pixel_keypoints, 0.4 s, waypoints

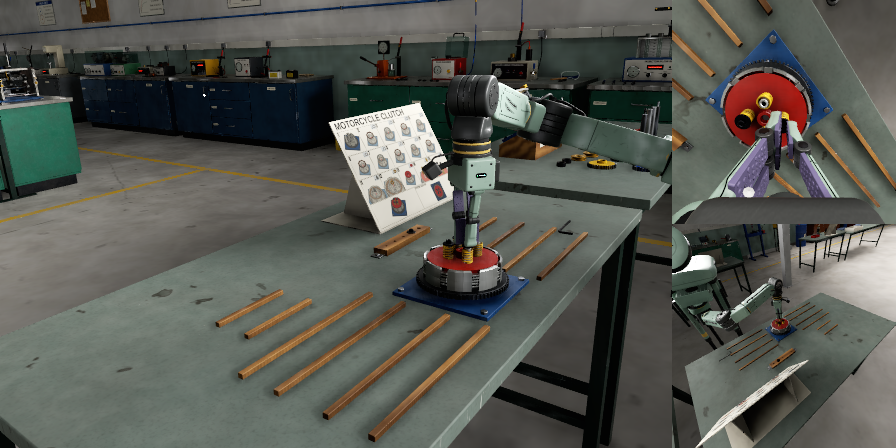R 237 21 1023, 4 95 31, 19 30 -93, 5. Base. Camera 468, -4 -95 -31

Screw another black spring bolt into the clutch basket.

R632419500634513499624519502 B500500500
